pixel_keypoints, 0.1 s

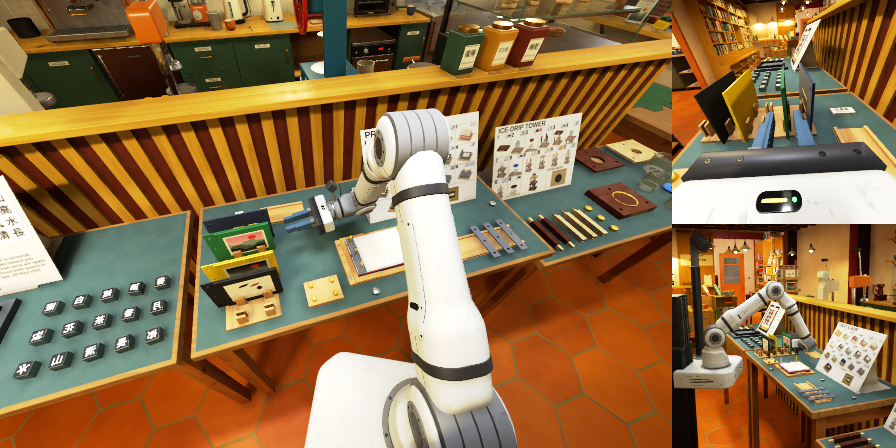R -134 1 751, -95 31 -8, -29 -73 63, 26. Base. Head 9 49. Camera 667, 0 -66 -75

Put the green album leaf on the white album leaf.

R486488514448516514446499514
